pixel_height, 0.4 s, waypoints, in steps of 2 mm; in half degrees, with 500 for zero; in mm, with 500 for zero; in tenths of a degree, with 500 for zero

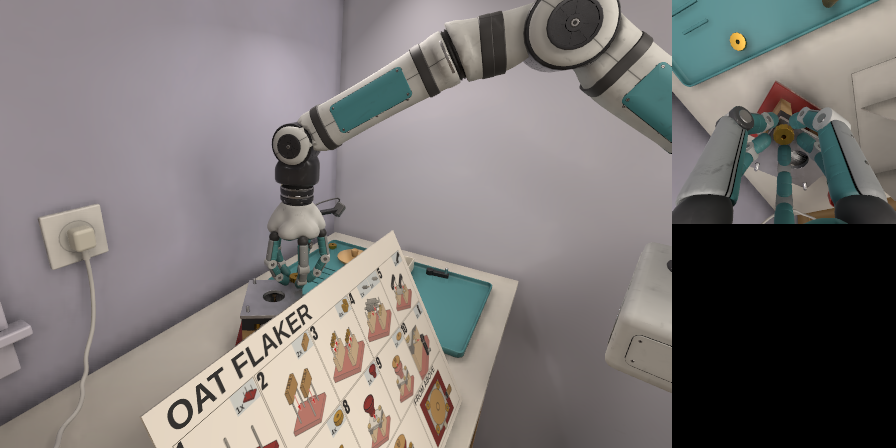R -63 352 639, -1 100 -1, -29 -1 -96, 33, tips 0 -25 147, 23 -7 146, 15 20 147, -14 20 146, -24 -8 147. Base. Camera 1259, 1 36 93, 100 -4 0

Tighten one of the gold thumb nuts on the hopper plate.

R295273454501402500489t500506499i496501500m496495499r502496500l505502500 B500500500
